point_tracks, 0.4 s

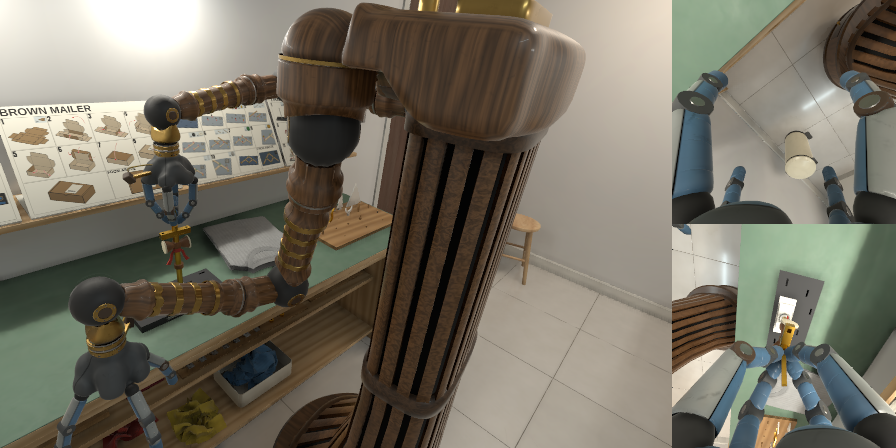R -443 -17 1037, -10 89 45, -25 -46 85, 8, tips 0 -14 177, 12 1 178, 2 13 177, -12 -1 178. L -430 382 768, -10 89 44, 56 -32 76, 195, tips 0 110 179, 110 0 179, 0 -110 179, -110 0 179. Base. Camera 791, 10 -89 -45
0: (168.5, 175.3, 0.983)
1: (172.3, 219.1, 1.025)
2: (173.5, 214.6, 1.049)
3: (0.000, -0.014, 0.177)
4: (0.012, 0.001, 0.178)
5: (0.002, 0.013, 0.177)
6: (-0.012, -0.001, 0.178)
10: (112.6, 369.0, 0.715)
11: (169.8, 378.0, 0.850)
12: (63.5, 453.5, 0.686)
13: (0.000, 0.110, 0.179)
14: (0.110, 0.000, 0.179)
15: (0.000, -0.110, 0.179)
16: (-0.110, 0.000, 0.179)
base: (0.000, 0.000, 0.000)

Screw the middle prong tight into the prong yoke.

0: (168.6, 174.1, 0.982)
1: (170.4, 217.2, 1.027)
2: (175.5, 214.4, 1.044)
3: (0.001, 0.003, 0.166)
4: (-0.014, -0.009, 0.160)
5: (-0.005, -0.012, 0.161)
6: (0.013, 0.010, 0.161)
10: (112.8, 369.0, 0.715)
11: (169.9, 378.1, 0.850)
12: (63.5, 453.5, 0.685)
